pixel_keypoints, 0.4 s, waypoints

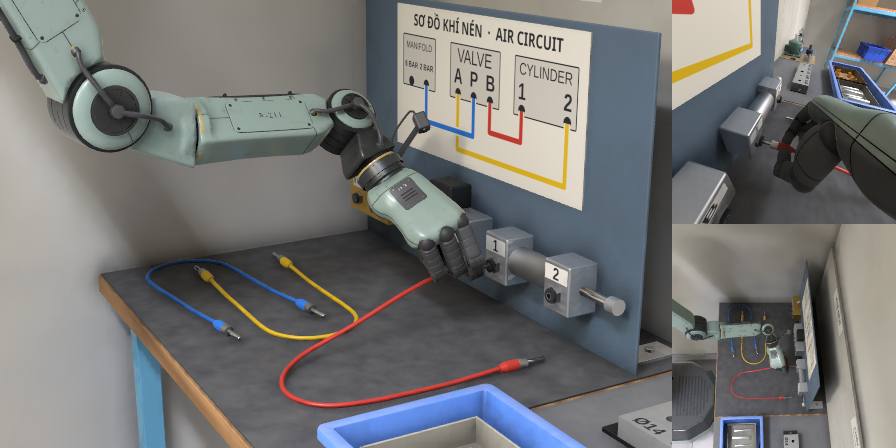R 172 69 1423, 42 80 42, 40 26 -88, 0, tips 22 43 128, 24 68 131, 8 54 76, -14 51 68. Base. Camera 556, -2 -96 -29

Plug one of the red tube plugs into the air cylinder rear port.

R600459507630562509640570506t505524486i505476484m500500499r500500499 B500500500
